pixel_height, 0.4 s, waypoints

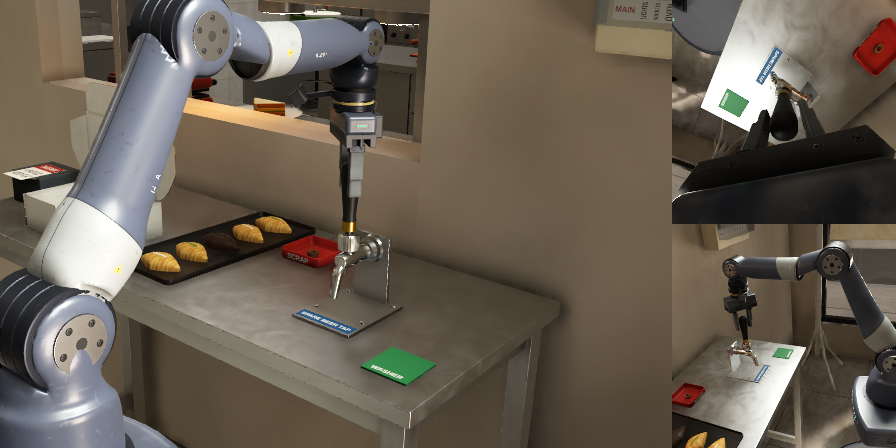R 32 351 1213, 0 100 1, -23 -1 97, 41. Base. Camera 576, 1 33 95, 100 -3 0

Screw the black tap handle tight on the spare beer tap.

R349184225500478500459 B500500500
